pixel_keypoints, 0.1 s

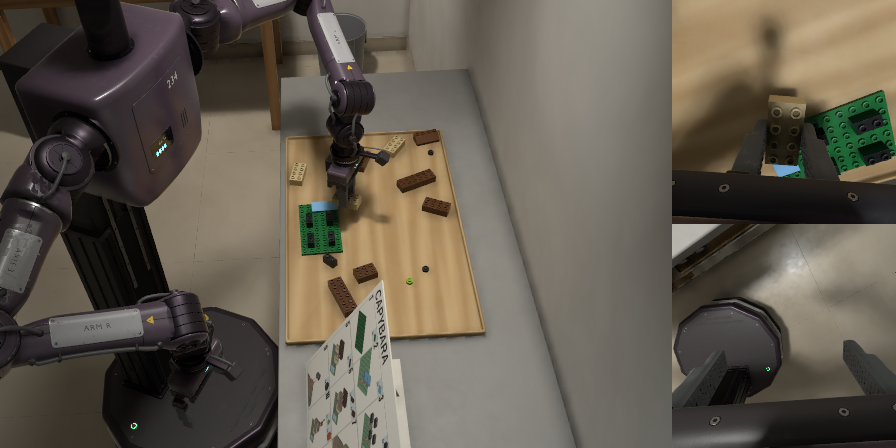R -248 322 1374, 2 68 73, -37 69 -63, 110. L 26 -64 1720, 3 68 73, -40 68 -62, 31. Base. Camera 1286, -3 -68 -73

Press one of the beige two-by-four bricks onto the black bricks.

R358701500 L499415483499476489501467479 B500500500
